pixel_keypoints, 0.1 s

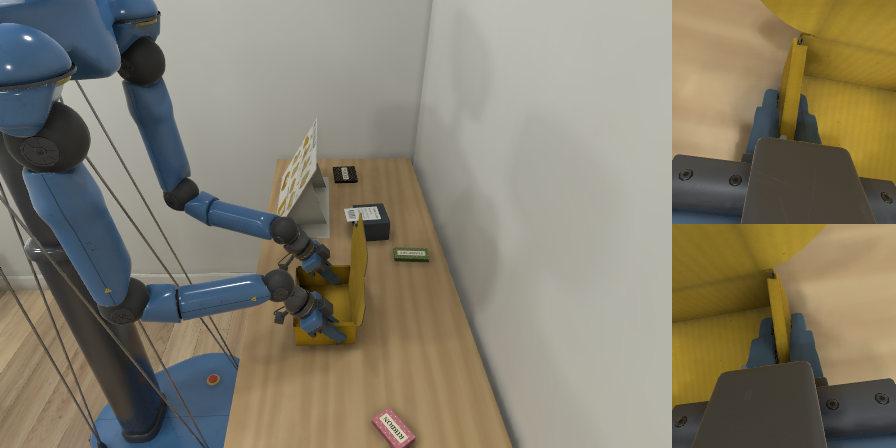R 9 278 1102, 64 61 47, 4 58 -81, 15. L -4 158 1286, 61 63 48, 4 58 -81, 13. Base. Camera 903, 0 -81 -58

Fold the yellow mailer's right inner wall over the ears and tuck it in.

R472625500503658494504667505 L472545505499584507498575501 B500500500
